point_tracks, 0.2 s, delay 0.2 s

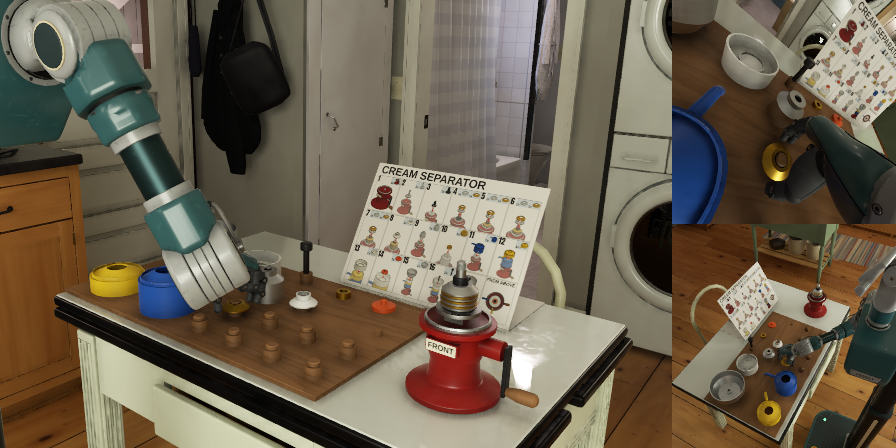R -202 156 1351, -1 97 25, 75 -16 65, 68, tips 15 7 124, 23 87 125, 6 92 125, -10 41 66, -21 39 59. Camera 1329, 2 -96 -27
0: (233.1, 243.4, 1.321)
1: (216.0, 305.8, 1.323)
2: (252.7, 295.5, 1.380)
3: (0.015, 0.007, 0.124)
4: (0.023, 0.087, 0.125)
5: (0.006, 0.092, 0.125)
6: (-0.010, 0.041, 0.066)
7: (-0.021, 0.039, 0.059)

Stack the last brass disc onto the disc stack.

0: (233.2, 246.1, 1.322)
1: (219.4, 307.5, 1.329)
2: (249.6, 298.9, 1.376)
3: (0.015, 0.018, 0.124)
4: (0.023, 0.081, 0.125)
5: (0.006, 0.087, 0.125)
6: (-0.010, 0.041, 0.064)
7: (-0.021, 0.039, 0.057)
